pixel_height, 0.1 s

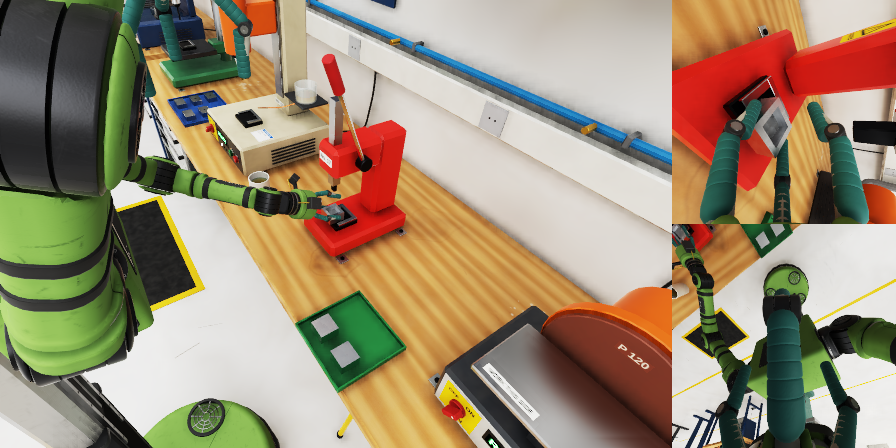R -154 163 410, 0 100 0, 54 0 -84, 102. L 13 722 859, 75 46 47, 32 -88 35, 59. Camera 841, 2 68 74, 100 -3 0

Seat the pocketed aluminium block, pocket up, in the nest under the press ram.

R190076679 L337205116500500500460
